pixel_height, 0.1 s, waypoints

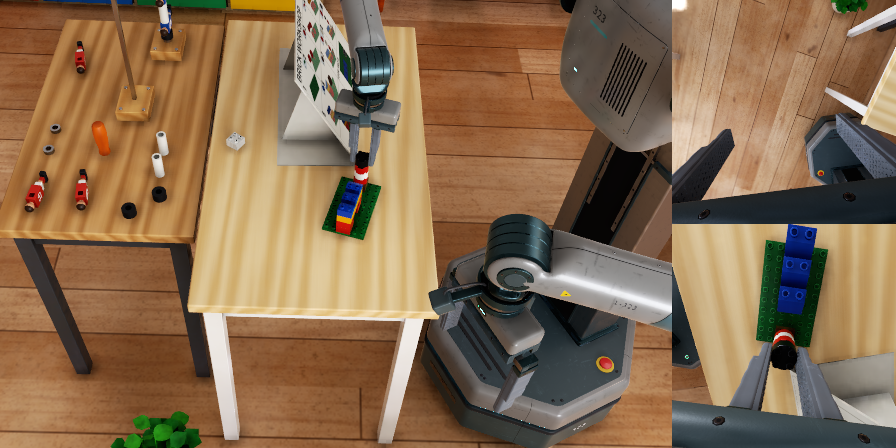R 116 1260 1172, 0 100 0, -96 0 29, 30. L 238 962 515, 0 100 0, -45 0 90, 128. Base. Camera 1365, 4 79 61, 100 -5 0

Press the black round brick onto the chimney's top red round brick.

R362159095500500500490 L474359403 B500500500
